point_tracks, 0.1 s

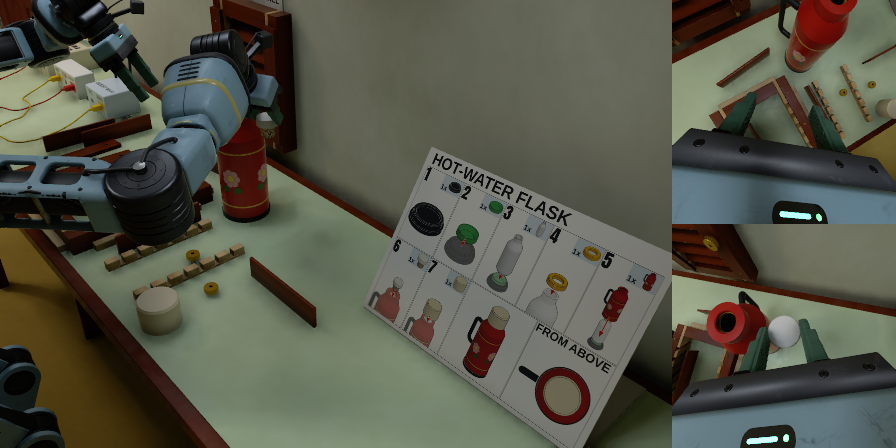R -132 -204 1205, 26 30 92, 92 22 -33, 39. L -384 -276 1301, 51 72 47, 1 54 -84, 70. Base. Camera 740, 0 -84 -54
0: (239.7, 82.2, 1.095)
1: (251.1, 111.8, 1.214)
2: (278.8, 117.1, 1.195)
10: (105.4, 35.9, 1.245)
11: (140.2, 94.9, 1.263)
12: (150.9, 78.7, 1.339)
base: (0.000, 0.000, 0.000)

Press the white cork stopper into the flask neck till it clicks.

0: (206.7, 62.2, 1.088)
1: (228.9, 95.2, 1.204)
2: (248.7, 100.3, 1.185)
10: (105.4, 35.8, 1.245)
11: (140.2, 94.8, 1.263)
12: (150.9, 78.7, 1.339)
